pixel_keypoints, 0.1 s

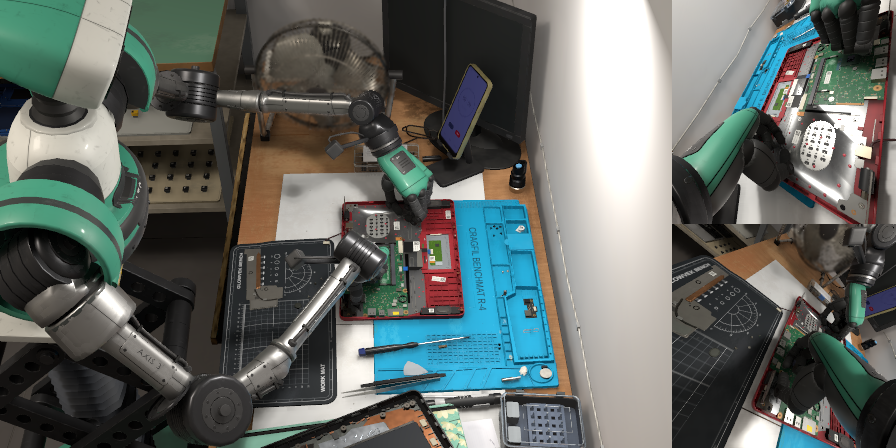R 35 118 1684, 5 73 68, 3 -68 73, 0, tips 18 36 106, 19 59 107, 6 44 74, -10 40 66, -21 39 60. L 128 -10 1821, 7 73 68, -68 -46 57, 2, tips 17 -35 106, 18 -59 108, 6 -44 74, -10 -40 66, -22 -39 60. Base. Camera 1246, -6 -73 -68

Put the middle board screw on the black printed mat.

R518527501t500500500i500500500m499501500r500501500l500500500 L566419502562489503573499501t500500500i499497502m500500500r500500500l500500500 B500500500
